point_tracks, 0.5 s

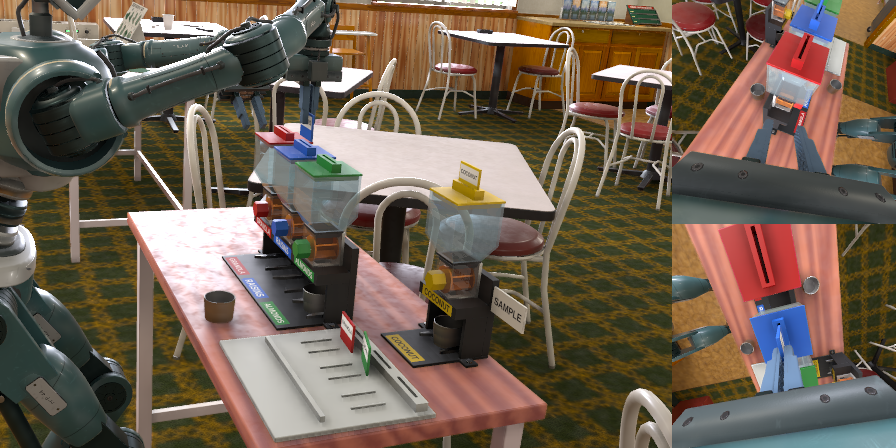R -55 -206 1597, -8 95 31, 92 -5 38, 3. L -182 -226 1843, 33 89 -33, -84 11 -54, 31. Base. Camera 667, 8 -95 -31
0: (311.2, 53.6, 1.559)
1: (301.1, 116.4, 1.593)
2: (312.3, 116.4, 1.601)
10: (237.8, 76.9, 1.883)
11: (243.0, 121.9, 1.830)
12: (263.3, 121.0, 1.857)
base: (0.000, 0.000, 0.000)

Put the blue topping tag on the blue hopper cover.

0: (310.3, 56.0, 1.561)
1: (301.1, 118.6, 1.595)
2: (310.8, 118.6, 1.603)
10: (237.7, 76.8, 1.883)
11: (243.0, 121.8, 1.829)
12: (263.3, 120.9, 1.857)
